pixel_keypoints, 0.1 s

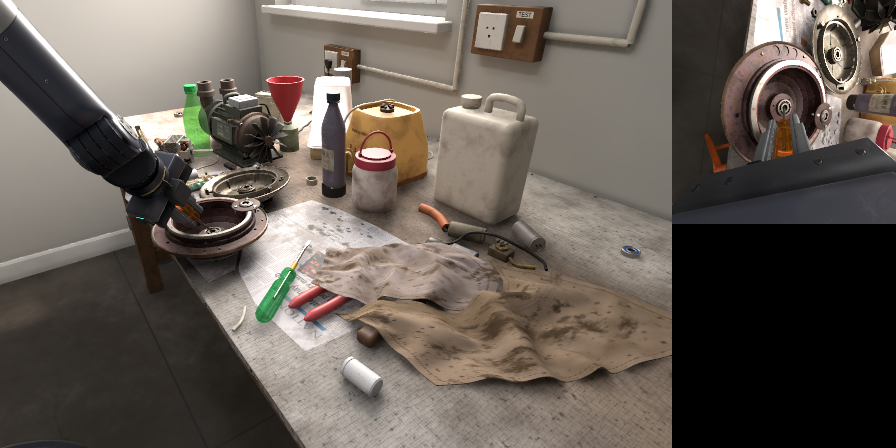R -258 -16 777, 23 41 88, 29 -89 34, 19. Base. Camera 461, 0 -87 -49

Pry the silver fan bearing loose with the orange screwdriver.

R316432498354489503358474495 B500500500
